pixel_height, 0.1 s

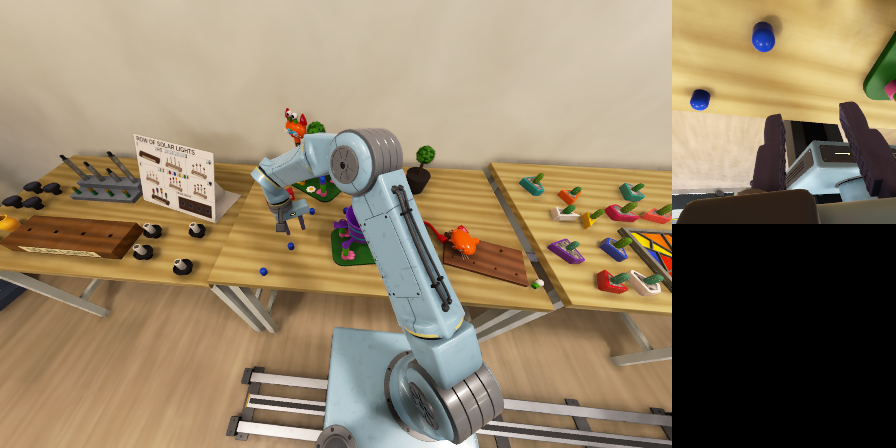R -151 576 441, 13 97 -21, 92 -4 39, 39. Base. Camera 693, 0 78 63, 100 0 0

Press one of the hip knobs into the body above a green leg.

R281236078494498501500 B500500500
